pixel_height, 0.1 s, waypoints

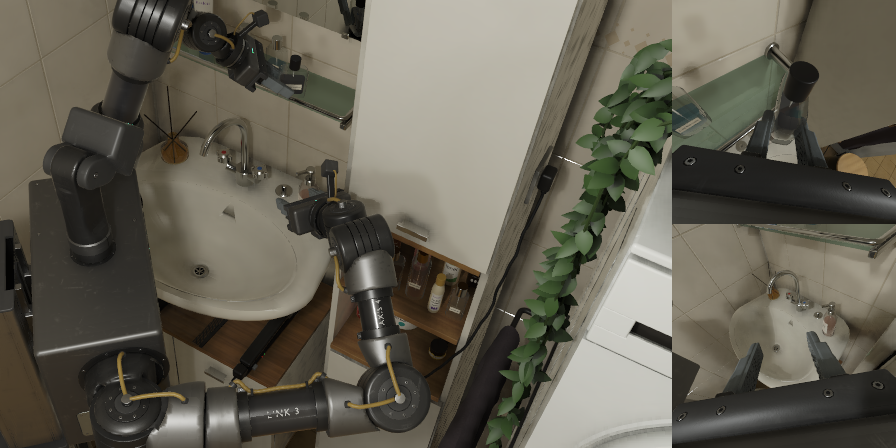R 5 1039 1023, -40 50 77, 89 0 46, 56. L -30 978 1281, 75 64 13, 17 0 -99, 27. Camera 1518, 5 73 68, 100 -7 0

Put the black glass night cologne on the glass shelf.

R296198477500501500500 L281075539498474503473
